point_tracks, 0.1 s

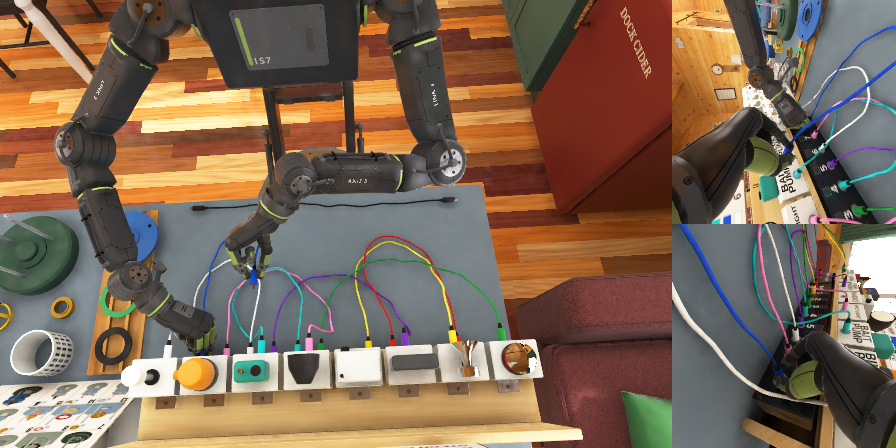R -293 280 921, 5 92 38, 100 -6 2, 0, tips 16 36 124, 17 58 126, 7 45 63, -11 43 56, -22 42 51. L -161 96 823, 6 92 38, 100 -6 -3, 2, tips 14 -35 124, 16 -60 126, 7 -44 65, -10 -42 58, -21 -41 53. Base. Camera 988, -4 -37 -93
0: (191.2, 304.4, 0.875)
1: (196.5, 351.2, 0.921)
2: (205.9, 350.5, 0.921)
3: (0.016, 0.036, 0.124)
4: (0.017, 0.058, 0.126)
5: (0.007, 0.045, 0.063)
6: (-0.011, 0.043, 0.056)
7: (-0.022, 0.042, 0.051)
10: (243.7, 214.8, 0.778)
11: (258.2, 271.7, 0.823)
12: (247.2, 272.3, 0.824)
13: (0.014, -0.035, 0.124)
14: (0.016, -0.060, 0.126)
15: (0.007, -0.044, 0.065)
16: (-0.010, -0.042, 0.058)
17: (-0.021, -0.041, 0.053)
base: (0.000, 0.000, 0.000)

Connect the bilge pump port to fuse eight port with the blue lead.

0: (189.5, 307.9, 0.871)
1: (194.6, 355.0, 0.916)
2: (203.8, 354.5, 0.916)
3: (0.018, 0.068, 0.110)
4: (0.022, 0.027, 0.110)
5: (0.006, 0.045, 0.063)
6: (-0.010, 0.043, 0.056)
7: (-0.021, 0.042, 0.051)
10: (243.7, 215.2, 0.778)
11: (257.8, 272.0, 0.823)
12: (247.6, 272.6, 0.824)
13: (0.015, -0.041, 0.123)
14: (0.017, -0.055, 0.124)
15: (0.007, -0.045, 0.064)
17: (-0.021, -0.041, 0.052)
